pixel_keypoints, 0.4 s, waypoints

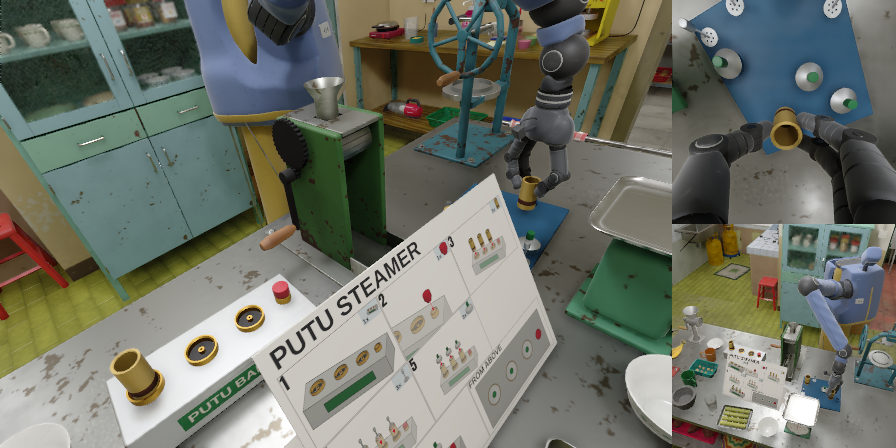R 441 -90 784, 11 80 58, -32 -53 79, 27, tips 0 -25 176, 15 25 177, -15 25 177. Base. Camera 529, -11 -80 -59

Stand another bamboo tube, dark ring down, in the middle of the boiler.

R674319359668415378658405368t500508498i500493498m500493498 B500500500
